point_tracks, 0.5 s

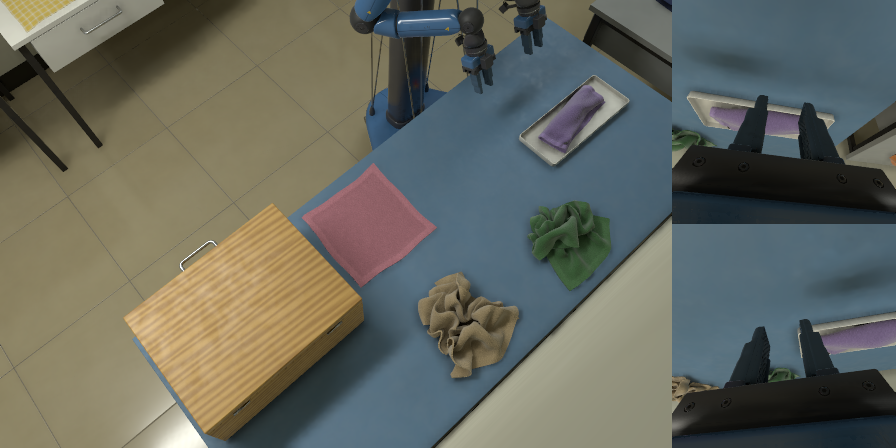R 466 -438 1801, 34 67 66, 76 -61 23, 36. L 641 -577 1854, 34 67 66, 76 -61 23, 36. Base. Camera 2425, -7 -43 -90
0: (475.9, 51.2, 1.722)
1: (476.3, 89.2, 1.795)
2: (488.6, 79.5, 1.808)
10: (528.2, 11.7, 1.775)
11: (538.2, 40.9, 1.861)
12: (526.4, 50.1, 1.848)
base: (0.000, 0.000, 0.000)

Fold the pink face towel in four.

0: (475.6, 51.3, 1.722)
1: (476.0, 89.3, 1.794)
2: (488.4, 79.5, 1.807)
10: (528.0, 11.7, 1.775)
11: (538.1, 40.9, 1.860)
12: (526.2, 50.2, 1.848)
base: (-0.010, -0.082, -0.001)
